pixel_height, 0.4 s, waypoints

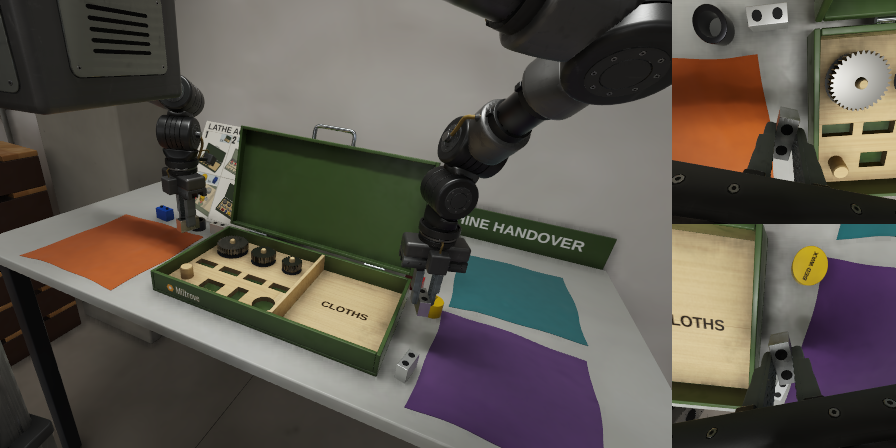R 201 391 552, 0 100 0, 100 0 -4, 19. L -323 394 796, 1 100 1, 77 0 -64, 19. Base. Camera 491, 4 42 91, 100 -10 0

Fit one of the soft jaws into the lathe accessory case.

R395287101499450500494 L198223102499548500494
